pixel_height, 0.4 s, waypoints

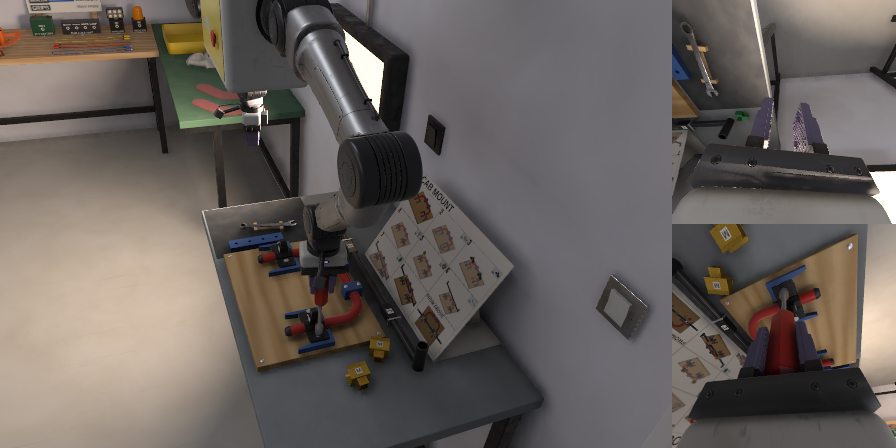R 14 792 873, 0 100 1, -99 0 -13, 29. L -218 786 1530, 0 100 -1, -9 1 100, 28. Base. Camera 993, 3 58 81, 100 -6 0

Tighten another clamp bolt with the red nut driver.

R320286192500500500471 L252138207 B500500500
